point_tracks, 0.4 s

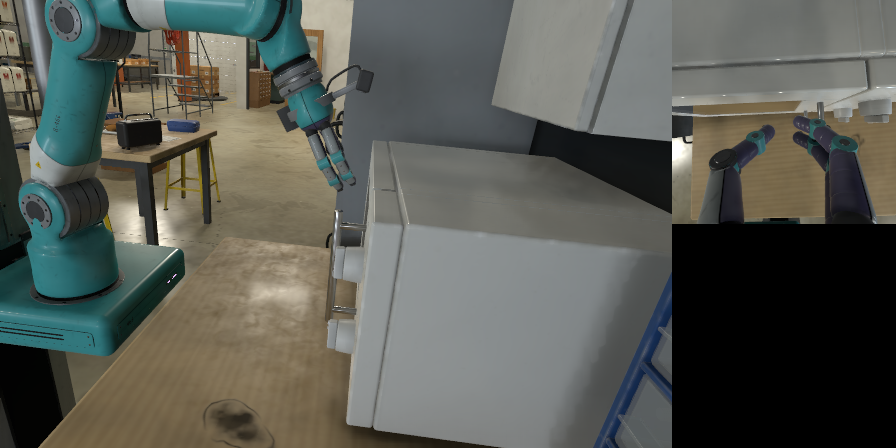R 11 -66 551, 42 86 30, -9 36 -93, 18, tips 0 -16 122, 10 16 123, -10 15 123. Camera 398, 8 -93 -37
0: (304.2, 92.3, 0.515)
1: (343.9, 171.6, 0.568)
2: (341.9, 178.5, 0.533)
3: (0.000, -0.016, 0.122)
4: (0.010, 0.016, 0.123)
5: (-0.010, 0.015, 0.123)

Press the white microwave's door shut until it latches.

0: (248.6, 62.4, 0.509)
1: (295.0, 144.4, 0.570)
2: (287.1, 152.2, 0.518)
3: (0.000, -0.028, 0.122)
4: (0.010, 0.027, 0.123)
5: (-0.010, 0.028, 0.123)
